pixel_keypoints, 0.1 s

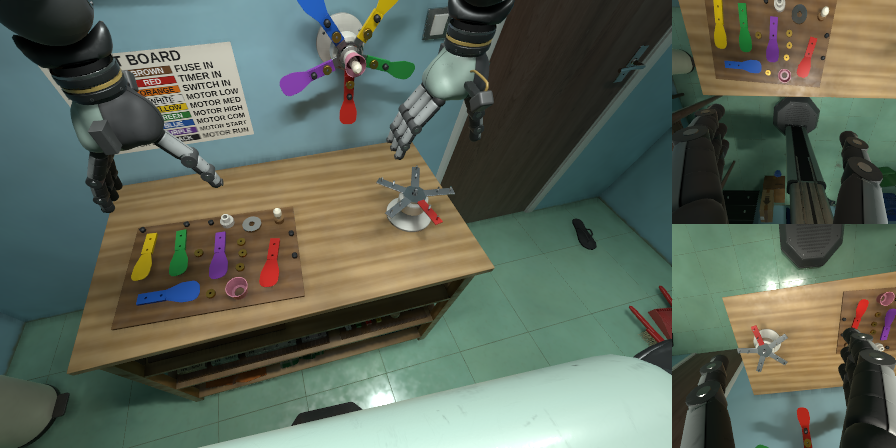R 177 -152 519, 0 61 79, -98 15 -12, 126, tips 0 -75 145, 23 74 147, 0 74 147, -23 74 147. L -260 -58 441, 0 61 79, 98 -15 12, 126, tips 0 76 145, 23 -74 147, 0 -74 147, -23 -74 147. Base. Head -11 52. Camera 773, 0 -61 -80

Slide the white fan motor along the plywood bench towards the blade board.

R622266499638363499560378499 L279332498376431499275451498 B506503448
